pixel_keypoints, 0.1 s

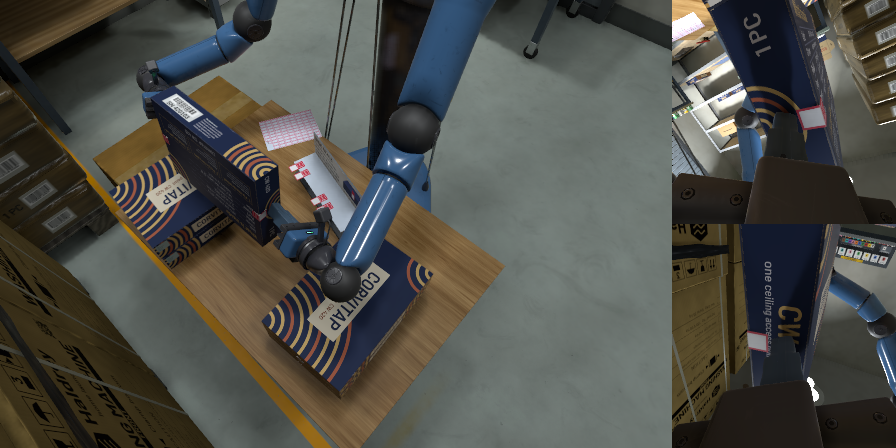R -389 -238 1031, 50 68 -54, 84 -21 50, 0. L -127 -27 896, -61 -60 53, -68 6 -73, 0. Base. Camera 1694, -1 -50 -86

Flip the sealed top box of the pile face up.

R330307502337349503345347500 L469526509431475501438471500 B500500500
